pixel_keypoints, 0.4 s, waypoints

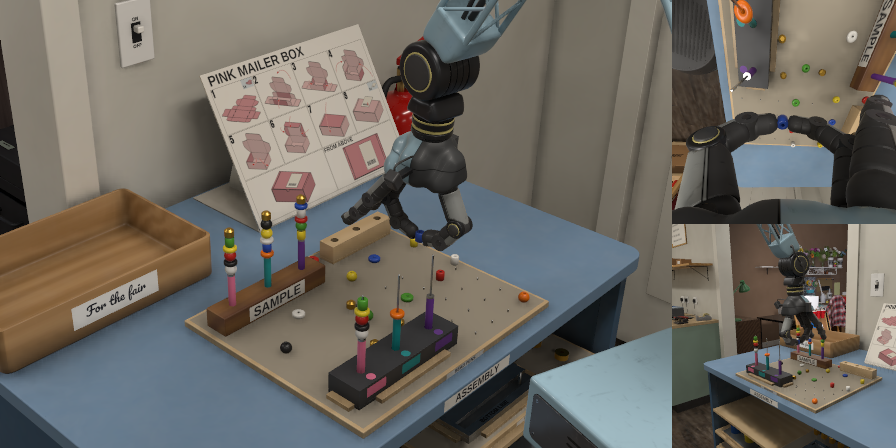R 125 21 1525, -6 85 52, -76 -38 53, 10, tips 0 -20 158, 30 111 168, 0 14 160, -30 111 167. Camera 919, 1 -87 -49

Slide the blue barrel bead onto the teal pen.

R574425431571540435561532432t500502499i500505496m500497499r500500500
